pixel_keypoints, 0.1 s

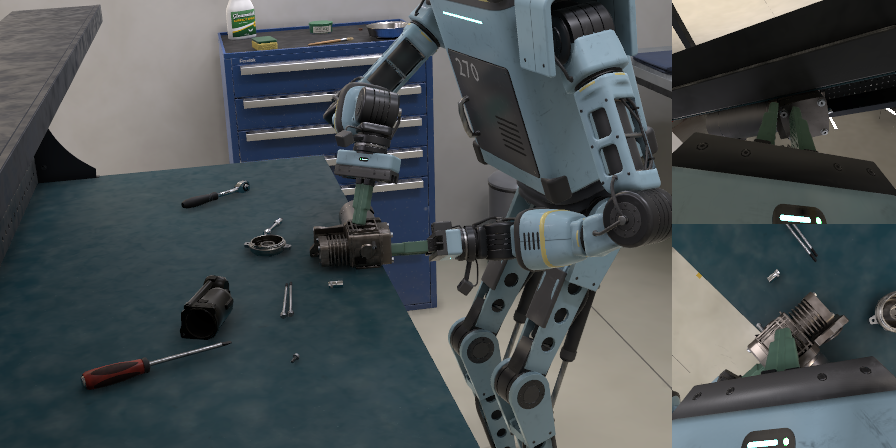R 44 -11 1793, -16 99 -5, -90 -12 41, 0. L 111 49 1850, -100 8 -6, 5 -14 -99, 18. Base. Camera 697, -5 -94 -34

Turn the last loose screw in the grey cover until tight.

R532403502527499503517497503 L618530500558542500555531499 B500500500
